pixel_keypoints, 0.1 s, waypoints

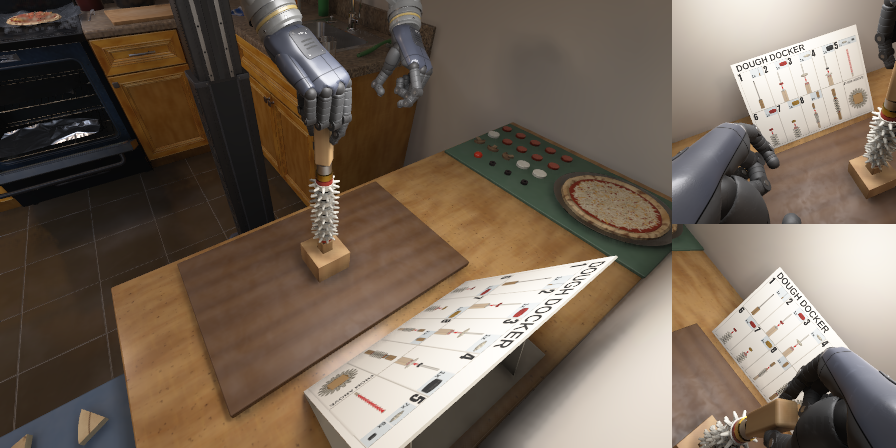R -18 -140 457, -2 69 73, 79 45 -41, 12, tips 15 27 124, 15 66 125, 7 43 69, -10 40 61, -21 39 56. L 106 -243 606, -36 78 51, -54 -62 57, 30, tips 16 -16 107, 16 -78 108, 6 -44 74, -10 -40 66, -22 -39 59. Base. Camera 584, 2 -69 -72

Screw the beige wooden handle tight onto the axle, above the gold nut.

R486230498486356499489366499t502516496i502485496m500500497r500501497l500500498 L580221500543311503560326497t500500500i500500500m500500499r500500499l500500500 B500500500
